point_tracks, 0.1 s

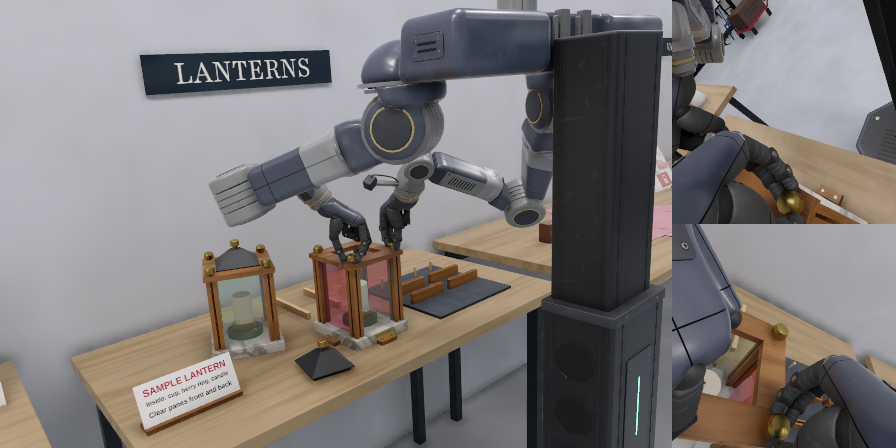R 138 45 1332, 7 97 23, -32 -20 93, 16, tips 14 31 124, 24 63 125, 6 61 125, -10 42 56, -22 42 51. L 33 72 1257, 8 97 23, -100 9 -3, 17, tips 14 -31 124, 24 -63 125, 7 -63 125, -10 -43 56, -22 -42 51. Base. Camera 591, -8 -97 -23
0: (390.1, 192.9, 1.304)
1: (395.4, 243.4, 1.315)
2: (389.3, 240.0, 1.349)
3: (0.014, 0.031, 0.124)
4: (0.024, 0.063, 0.125)
5: (0.006, 0.061, 0.125)
6: (-0.010, 0.042, 0.056)
7: (-0.022, 0.042, 0.051)
10: (345.7, 203.1, 1.229)
11: (341.5, 255.3, 1.257)
12: (357.6, 253.8, 1.258)
13: (0.014, -0.031, 0.124)
14: (0.024, -0.063, 0.125)
15: (0.007, -0.063, 0.125)
16: (-0.010, -0.043, 0.056)
17: (-0.022, -0.042, 0.051)
base: (0.000, 0.000, 0.000)

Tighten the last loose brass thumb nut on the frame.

0: (389.6, 192.7, 1.304)
1: (393.9, 242.6, 1.322)
2: (390.3, 240.6, 1.342)
3: (0.019, 0.048, 0.118)
4: (0.022, 0.055, 0.123)
5: (0.006, 0.056, 0.123)
6: (-0.011, 0.042, 0.056)
7: (-0.021, 0.042, 0.052)
10: (345.6, 202.9, 1.229)
11: (344.7, 254.9, 1.257)
12: (354.3, 254.0, 1.257)
13: (0.014, -0.043, 0.121)
14: (0.023, -0.056, 0.123)
15: (0.007, -0.058, 0.124)
16: (-0.011, -0.042, 0.057)
17: (-0.021, -0.041, 0.052)
